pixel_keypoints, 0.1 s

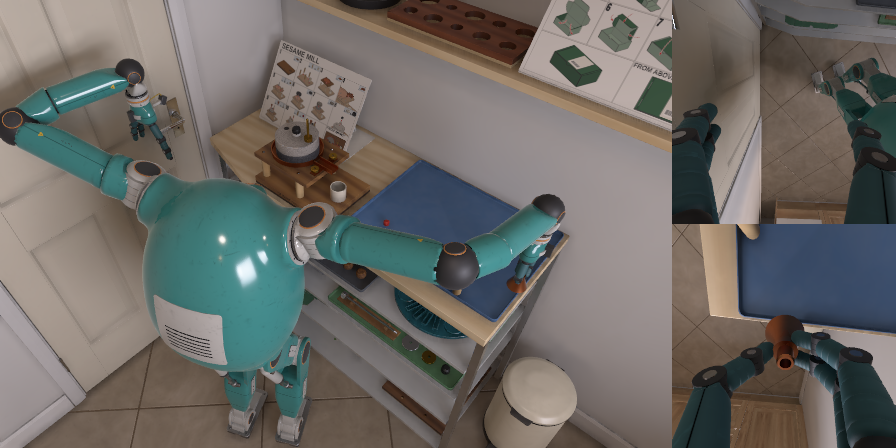R 474 129 1344, 0 69 73, 53 -62 58, 15, tips 0 -17 145, 12 15 146, -12 15 146. L -537 -234 1542, 1 69 72, 76 47 -45, 126, tips 0 75 145, 12 -74 147, -12 -74 147. Base. Camera 1198, 0 -69 -73

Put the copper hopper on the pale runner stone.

R695528500681578503684570497t500512495i500491496m500490496 L306329500333395500303366500 B497502460
